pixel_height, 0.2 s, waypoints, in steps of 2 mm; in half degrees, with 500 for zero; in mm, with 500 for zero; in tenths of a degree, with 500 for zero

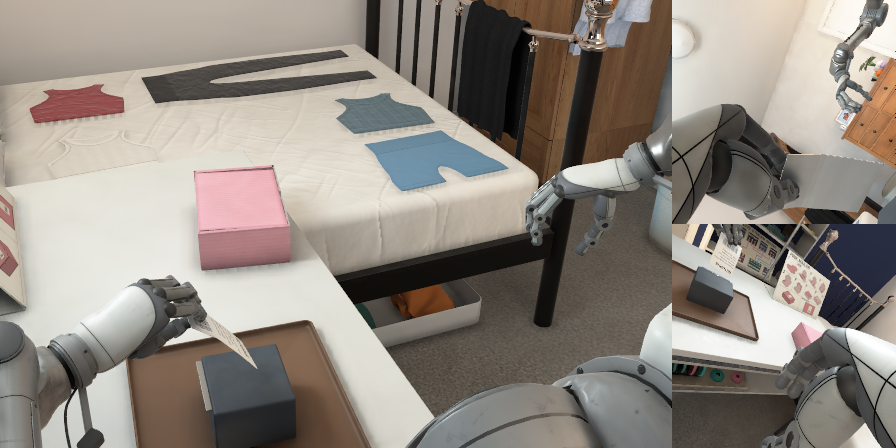R 341 604 979, -20 98 5, -95 -21 22, 50, tips 13 18 134, 25 84 136, 6 83 135, -11 85 131. L -181 602 782, 41 48 77, -59 79 -18, 0, tips 18 -47 133, 24 -60 134, 7 -57 135, -11 -55 131. Base. Camera 1578, 0 51 86, 100 -1 0

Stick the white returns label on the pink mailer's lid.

R560240487500500500499t500500500i500500500m500500500r500500500 L189316489500500500501t499489495i499507498m500505497r500500500 B505487509
